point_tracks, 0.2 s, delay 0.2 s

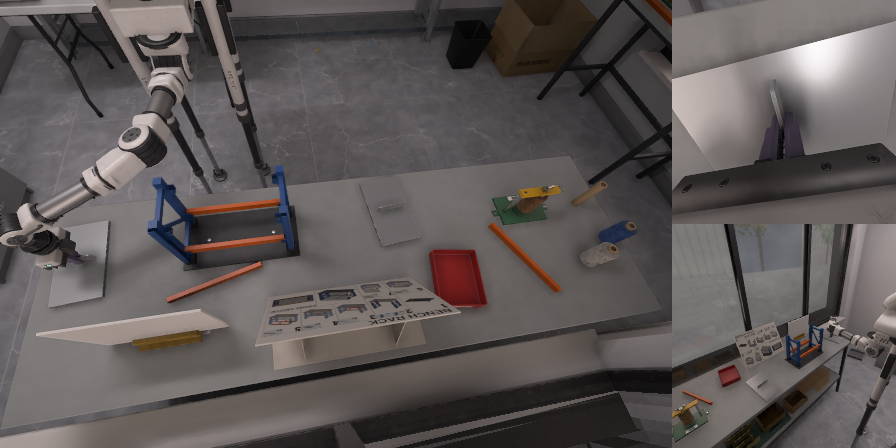R -810 111 957, -5 44 90, -24 -88 41, 4. Base. Camera 981, 5 -44 -90
0: (46.3, 244.1, 0.850)
1: (76.4, 262.0, 0.952)
2: (77.2, 254.9, 0.962)
base: (0.000, 0.000, 0.000)

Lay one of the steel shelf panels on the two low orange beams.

0: (49.3, 216.5, 0.843)
1: (79.6, 237.1, 0.946)
2: (79.2, 231.6, 0.954)
